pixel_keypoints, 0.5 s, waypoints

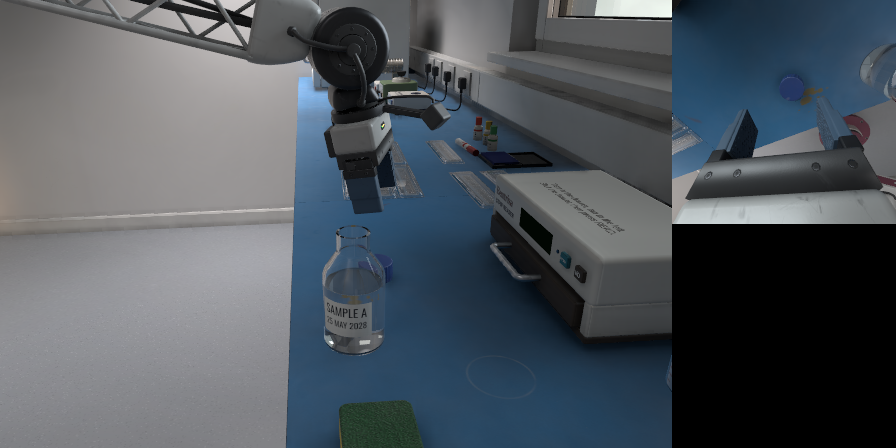R 53 -45 708, 22 89 40, -29 45 -85, 74. Camera 356, -2 -93 -38

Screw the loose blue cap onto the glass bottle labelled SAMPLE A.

R542371522546482520534520515
